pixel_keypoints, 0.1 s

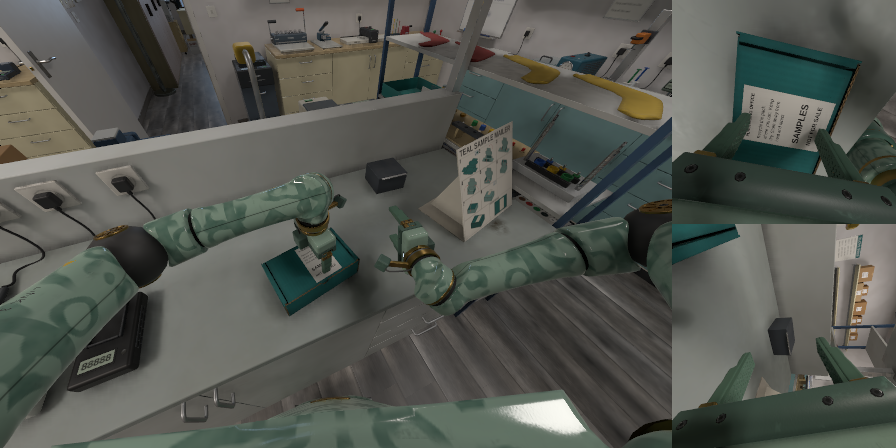R 150 2 576, -19 -55 81, -16 -80 -58, 80. L -51 79 574, -2 64 77, 56 65 -52, 84. Base. Head -5 49. Camera 574, 0 -66 -75

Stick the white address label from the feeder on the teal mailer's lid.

R579546501 L478504512 B500500500 E501500
